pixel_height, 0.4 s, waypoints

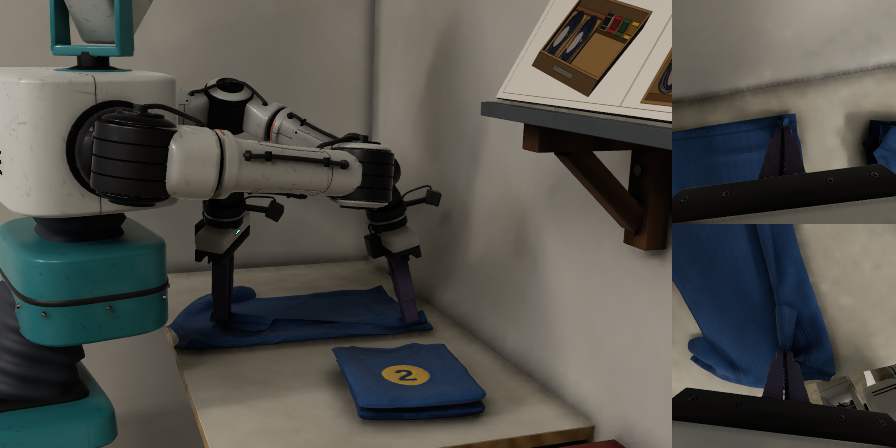R -187 447 1352, -6 98 20, -24 18 -95, 4. L 136 460 1385, 24 97 8, 29 0 -96, 3. Base. Camera 489, 0 21 98, 100 -2 0

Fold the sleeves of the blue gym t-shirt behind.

R220314031500500500498 L408314026500500500497 B500500500
